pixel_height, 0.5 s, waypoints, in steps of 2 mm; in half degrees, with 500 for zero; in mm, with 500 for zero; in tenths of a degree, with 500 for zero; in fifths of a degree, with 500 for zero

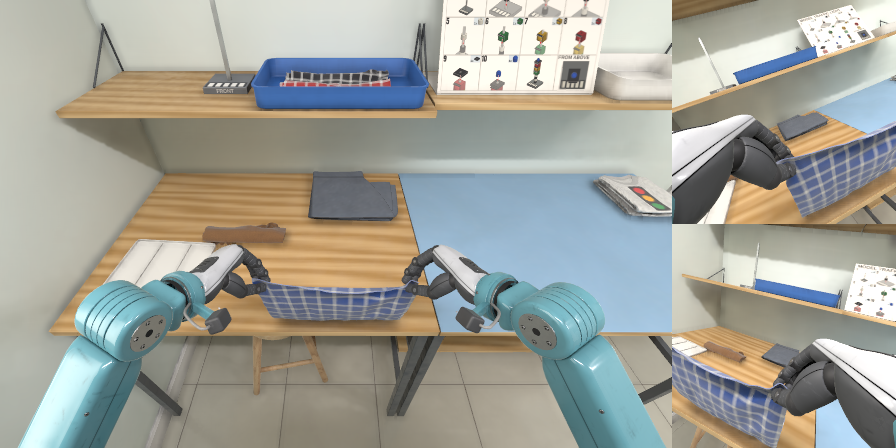R 131 437 316, -53 82 21, -1 -25 97, 0, tips 16 41 122, 20 54 124, 4 53 123. L -132 437 316, 43 87 23, 1 25 -97, 0, tips 15 -43 123, 21 -54 125, 4 -53 124. Base. Head 0 43. Camera 1462, 0 68 73, 100 0 0

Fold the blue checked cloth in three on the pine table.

R412293512498500500500t501508497i500493497m500499500 L258293512498500500500t501491496i499508497m500501500 B500500500
